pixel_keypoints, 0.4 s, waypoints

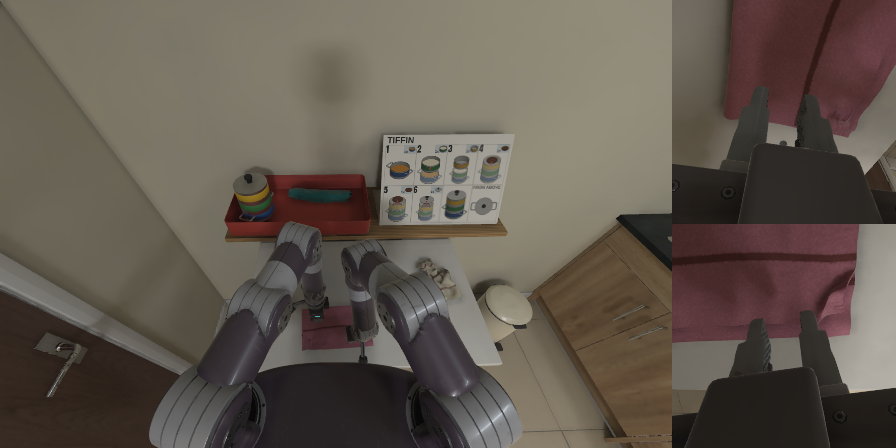R 77 411 921, -3 50 86, 98 -15 13, 26. L -72 348 956, -1 67 74, 15 74 -66, 26. Base. Head 0 48. Camera 1018, 0 -67 -74

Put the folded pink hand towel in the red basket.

R519663494509670497521666496 L484608512483637511488621510 B500500500
